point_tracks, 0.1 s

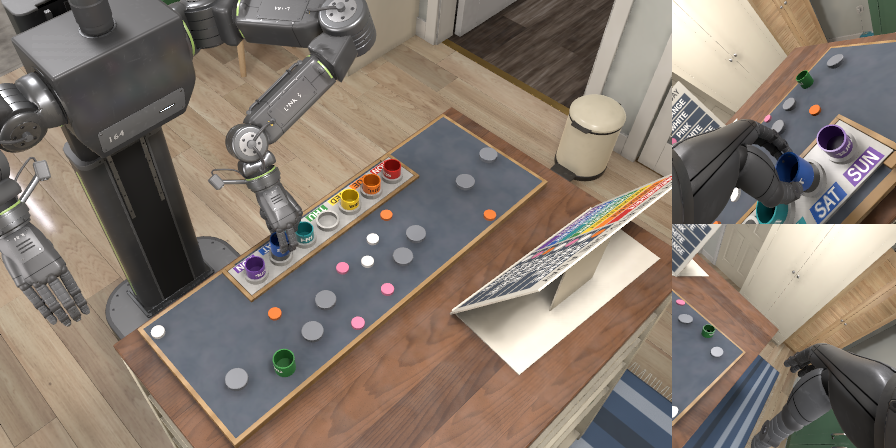R -386 92 963, 3 62 78, 67 57 -48, 81, tips 13 -10 103, 18 89 104, 3 90 105, -11 90 102, -24 88 86. L -107 30 1297, 4 62 78, -59 -62 52, 31, tips 12 -16 104, 21 -60 106, 6 -60 106, -9 -36 47, -18 -35 42. Camera 1106, -3 -63 -78
0: (30.7, 236.4, 0.869)
1: (46.5, 266.7, 0.987)
2: (80.4, 310.1, 0.939)
3: (0.013, -0.010, 0.103)
4: (0.018, 0.089, 0.104)
5: (0.003, 0.090, 0.105)
6: (-0.011, 0.090, 0.102)
7: (-0.024, 0.088, 0.086)
10: (272.2, 197.9, 1.203)
11: (272.0, 230.5, 1.310)
12: (286.5, 247.3, 1.284)
13: (0.012, -0.016, 0.104)
14: (0.021, -0.060, 0.106)
15: (0.006, -0.060, 0.106)
16: (-0.009, -0.036, 0.047)
17: (-0.018, -0.035, 0.042)

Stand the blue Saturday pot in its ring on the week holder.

0: (31.0, 236.1, 0.869)
1: (46.8, 266.4, 0.987)
2: (80.6, 309.8, 0.939)
10: (271.6, 201.1, 1.210)
11: (273.3, 235.9, 1.312)
12: (283.3, 247.8, 1.293)
13: (0.014, -0.034, 0.100)
14: (0.019, -0.050, 0.103)
15: (0.006, -0.051, 0.103)
16: (-0.009, -0.036, 0.046)
